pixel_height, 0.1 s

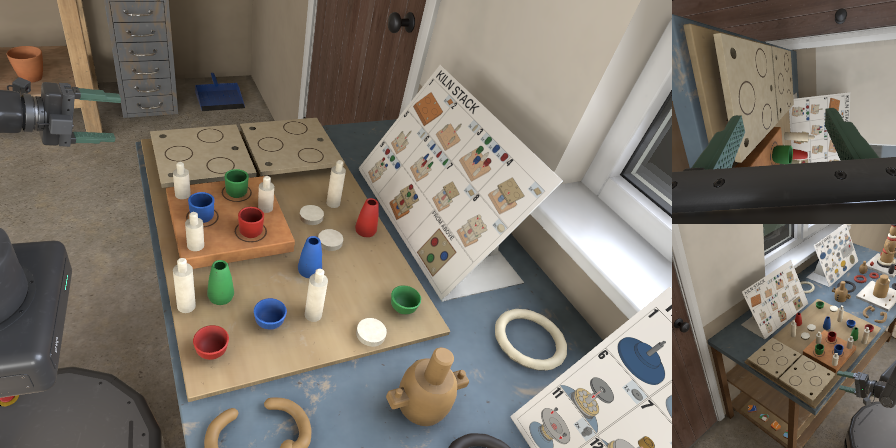R -379 583 911, 83 25 49, 23 -97 10, 80. Base. Camera 724, 8 66 75, 99 -13 0

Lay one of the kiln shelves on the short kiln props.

R117130108502514494500 B500500500
